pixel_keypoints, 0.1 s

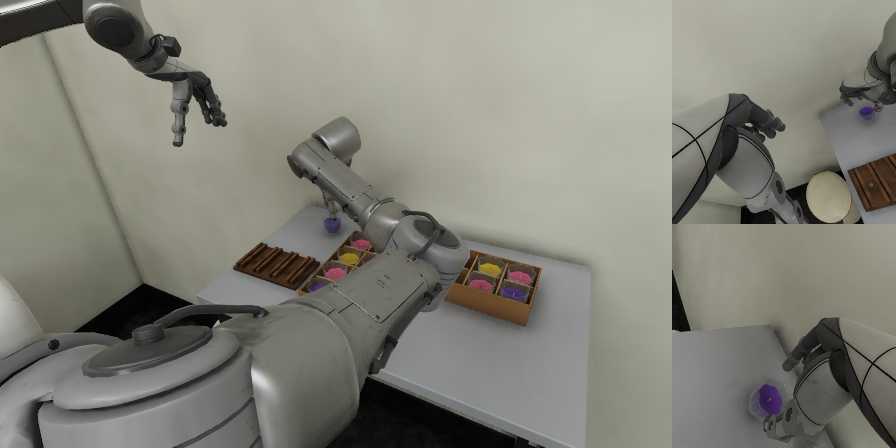R -16 -41 974, 6 85 52, -15 -50 85, 38, tips 12 13 134, 16 88 136, 7 47 80, -11 44 71. L -261 -183 768, 6 85 52, -33 51 -80, 104, tips 9 10 133, 25 -112 135, 6 -113 135, -11 -113 131. Base. Camera 1339, -6 -85 -52

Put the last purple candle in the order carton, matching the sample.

R490406499495482500492466500t500500500i500500500m500500500r500500499 L349260499345374500383343500 B500500500
